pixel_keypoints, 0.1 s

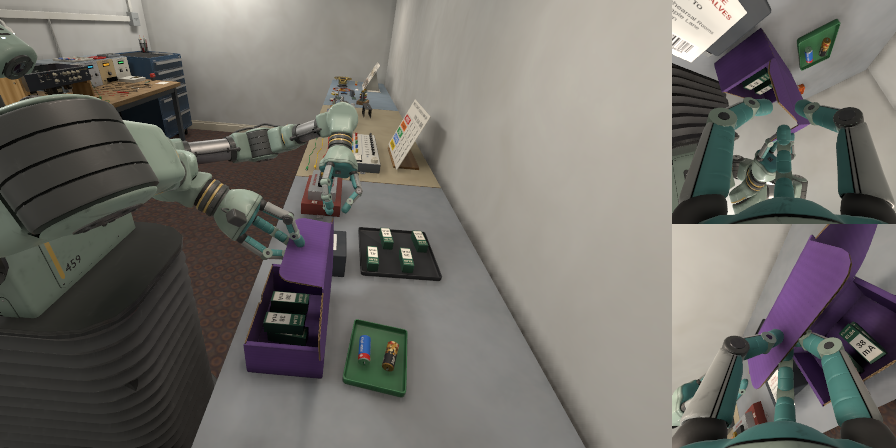R -76 39 585, 82 51 27, -57 68 45, 2, tips 0 -9 146, 6 6 146, -5 6 146. L -2 -41 750, -8 96 -26, 100 8 0, 30, tips 0 23 146, 20 -12 147, -20 -12 147. Base. Camera 576, 7 -85 -53

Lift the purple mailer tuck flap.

R406466482468513484453537502t500485500i514505501m485505500 L502404500508474500490471500t500500500i500500499m500500499 B500500500
